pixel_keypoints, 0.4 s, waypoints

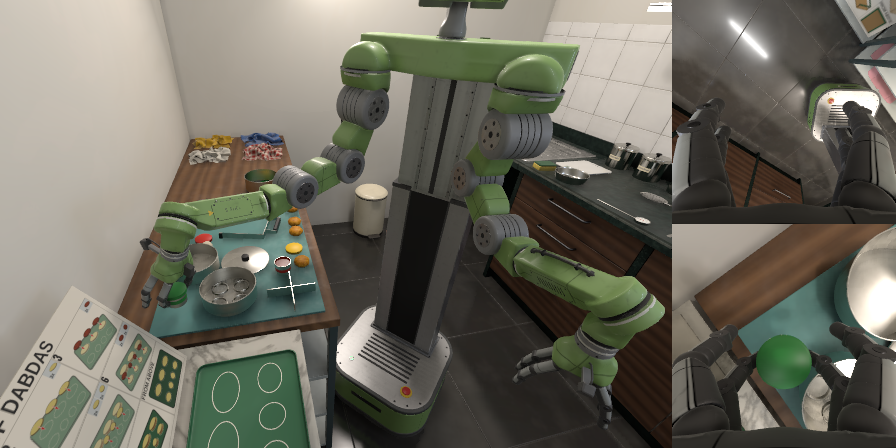R -431 174 843, -37 72 59, 32 -50 80, 102, tips 18 -59 147, 18 59 146, -18 30 147, -18 -31 147. L 450 340 654, -3 84 54, -82 -33 46, 126, tips 18 74 147, 18 -74 147, -18 -74 147, -18 74 147. Base. Camera 708, 3 -84 -54

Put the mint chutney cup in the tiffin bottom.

R356507595336565608370533583t500499500i500500500m500481495r500518496 L747694501 B500500500
